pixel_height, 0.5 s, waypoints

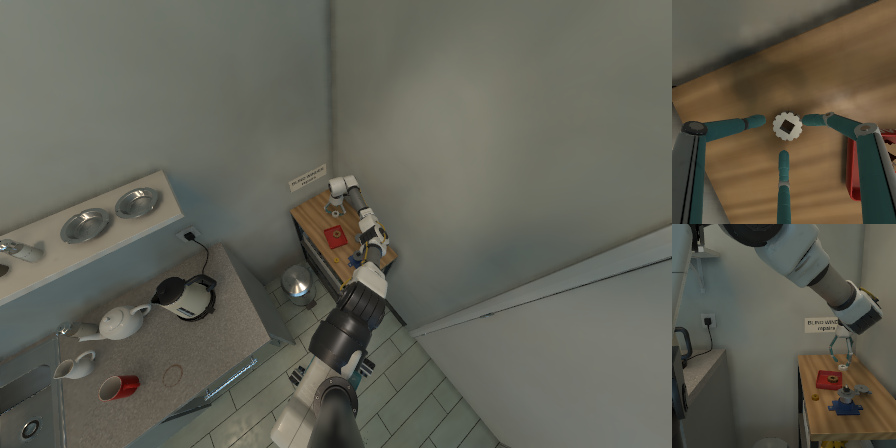R -3 1150 803, -1 99 17, -22 16 -96, 57, tips 0 -35 199, 30 17 199, -30 17 199. Base. Camera 1198, 0 85 52, 100 0 0

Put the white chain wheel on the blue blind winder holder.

R335212017499499500502t500499500i501501500m499500500 B500500500
